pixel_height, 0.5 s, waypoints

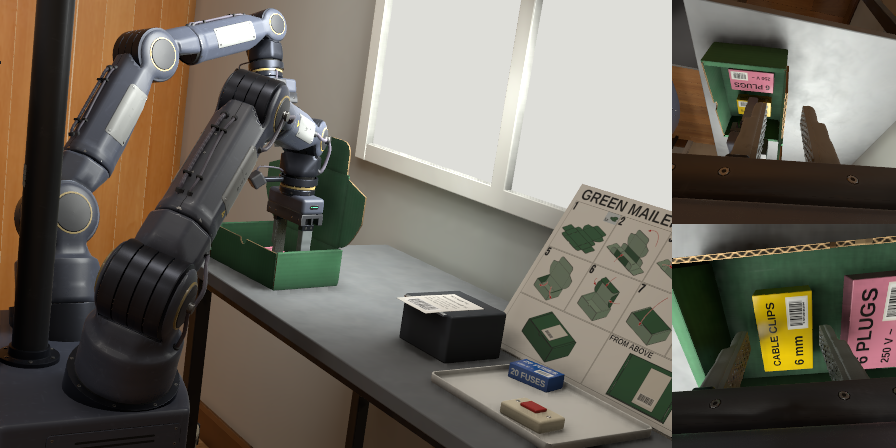R -23 486 1916, 0 100 0, -60 0 80, 63. L -90 306 2118, 18 94 -29, 80 3 60, 31. Base. Camera 524, 3 21 98, 99 -13 0

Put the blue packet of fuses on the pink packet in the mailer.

R303224118500500500500 L269138219500500500500 B501500500
